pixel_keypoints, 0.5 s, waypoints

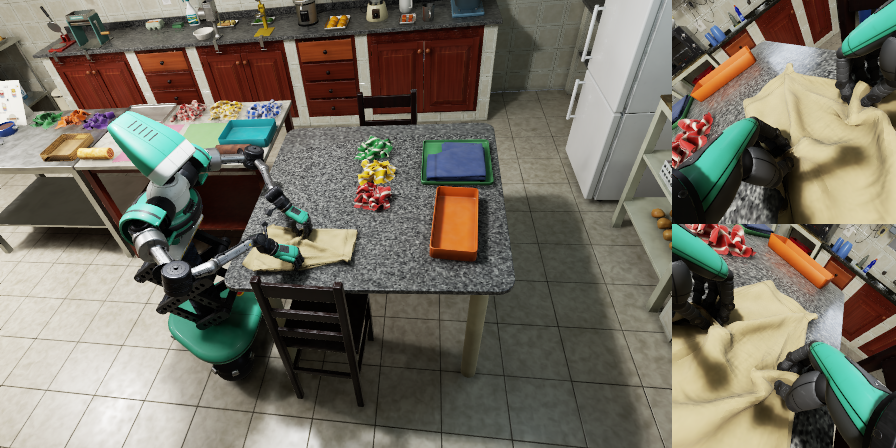R -174 160 1801, 12 63 77, 99 -12 -7, 0, tips 19 44 121, 26 59 125, 5 59 124, -13 54 122, -28 56 109. L -149 51 1912, 10 81 57, -94 -11 32, 2, tips 18 -43 122, 24 -60 125, 5 -60 124, -12 -55 120, -28 -57 109. Base. Camera 2109, -13 -73 -68

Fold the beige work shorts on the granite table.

R450526490455551490457552491t501527485i494481492m500490496r500499500l500500500 L460475491463508491465509493t502471483i496521491m500511496r500501500l500501500 B500500500
